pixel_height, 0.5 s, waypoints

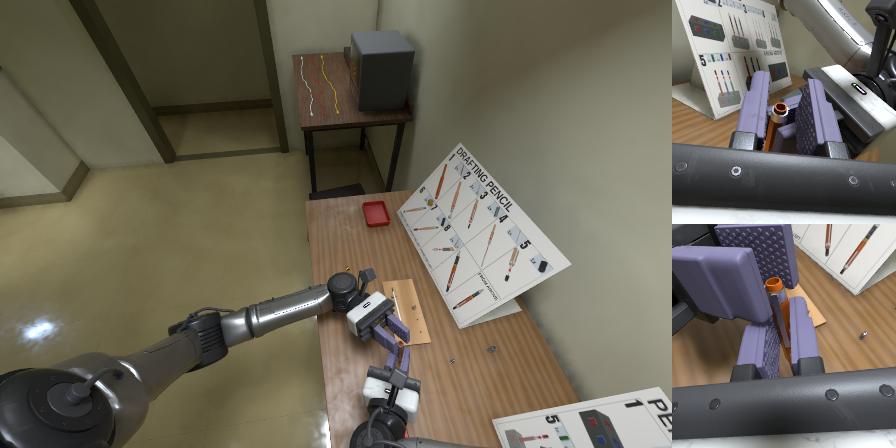R 130 612 151, 38 23 90, 92 -24 -32, 12. L 122 577 174, 60 -33 -73, -78 -7 -62, 24. Base. Camera 752, 0 78 63, 100 0 0

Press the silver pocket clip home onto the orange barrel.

R399355139499501501488 L398331194501500500497 B500500500
